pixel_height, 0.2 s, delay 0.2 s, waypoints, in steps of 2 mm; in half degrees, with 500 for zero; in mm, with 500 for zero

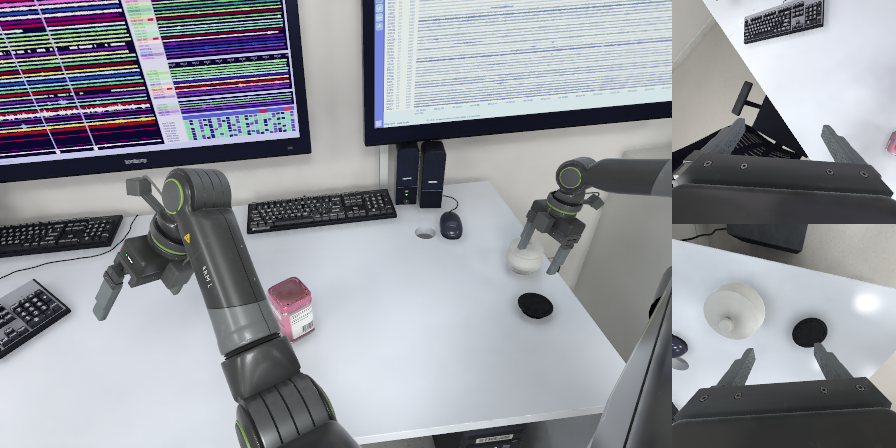R 424 686 779, -21 97 -7, 37 1 -93, 85. L -311 460 467, -59 81 -2, 51 39 76, 110. Camera 1546, -3 59 81, 100 5 0

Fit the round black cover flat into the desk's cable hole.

R539279416488506528517 L140296543500500499500
